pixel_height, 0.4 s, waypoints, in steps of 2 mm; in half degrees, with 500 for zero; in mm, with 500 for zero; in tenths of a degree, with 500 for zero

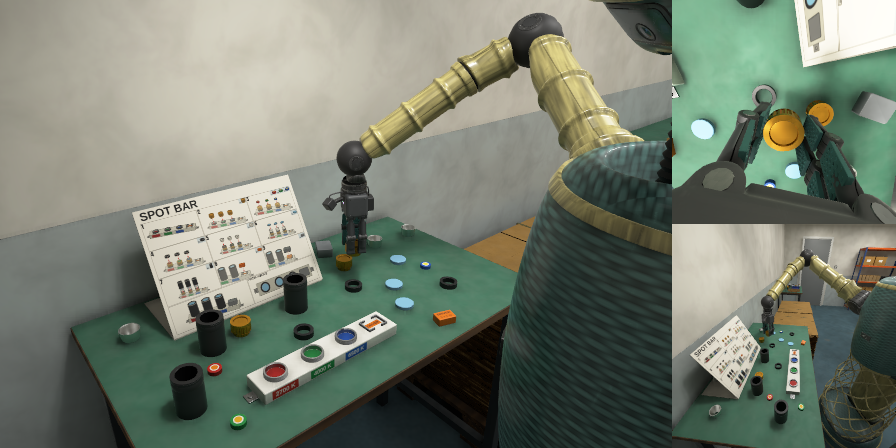R 45 582 1176, 1 100 1, -19 -1 98, 44. Base. Camera 1496, 0 41 91, 100 0 0

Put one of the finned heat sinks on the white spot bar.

R330263462499511501493 B500500500
